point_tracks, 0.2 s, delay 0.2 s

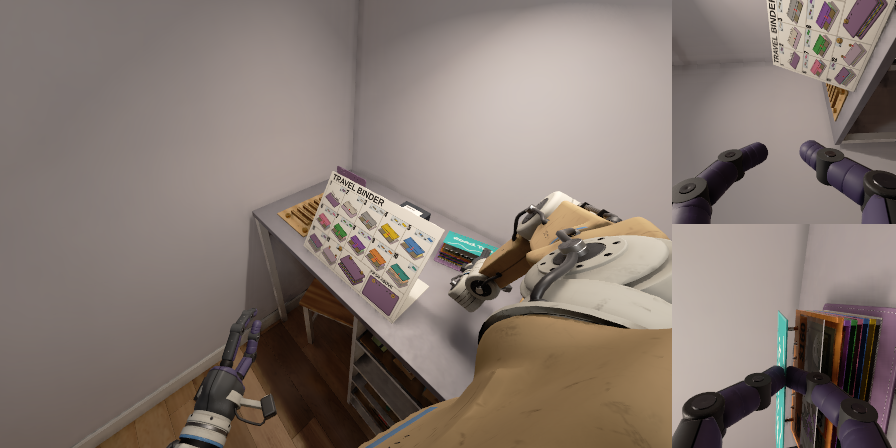R 468 106 800, 61 -29 74, -15 88 46, 0, tips 0 -5 144, 0 5 146. L -154 183 472, 15 -62 77, 0 78 63, 24, tips 0 20 146, 0 -20 147. Base. Head -40 39. Camera 670, 0 -77 -63
0: (475.2, 272.7, 0.711)
1: (483.9, 253.8, 0.795)
2: (481.3, 258.9, 0.804)
3: (0.000, -0.005, 0.144)
4: (0.000, 0.005, 0.146)
10: (220.8, 394.2, 0.380)
11: (254.9, 326.8, 0.486)
12: (250.1, 314.4, 0.458)
13: (0.000, 0.020, 0.146)
14: (0.000, -0.020, 0.147)
base: (0.000, 0.000, 0.000)
head: (-0.701, 0.681)

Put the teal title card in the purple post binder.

0: (474.9, 272.2, 0.714)
1: (483.0, 255.2, 0.801)
2: (480.3, 260.5, 0.809)
3: (0.000, 0.022, 0.125)
4: (0.000, -0.036, 0.111)
10: (220.8, 394.2, 0.379)
11: (254.8, 326.8, 0.485)
12: (250.1, 314.4, 0.458)
head: (-0.699, 0.681)
